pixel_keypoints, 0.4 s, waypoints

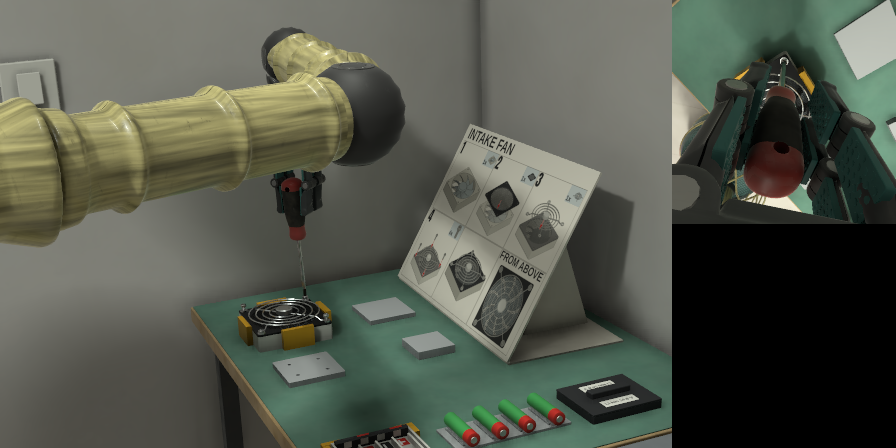R -59 -39 1682, 6 96 29, 87 9 -48, 31. Base. Camera 631, -6 -96 -28

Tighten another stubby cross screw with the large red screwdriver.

R459356499461463497467467501
